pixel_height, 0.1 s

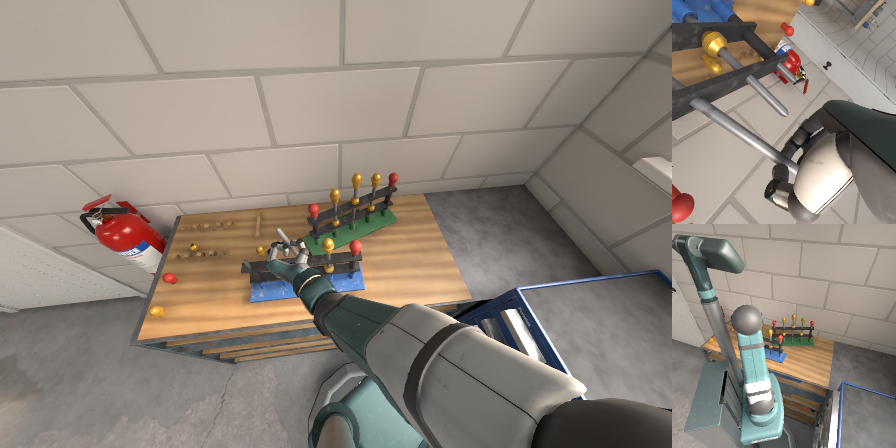R -121 483 300, -5 10 99, -98 17 -6, 0, tips 18 35 106, 19 56 108, 7 44 67. Base. Head 53 54. Camera 763, 0 81 58, 100 0 0

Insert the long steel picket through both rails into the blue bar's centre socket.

R287236285500501503499t501506497i502494496m500500497 B500500500
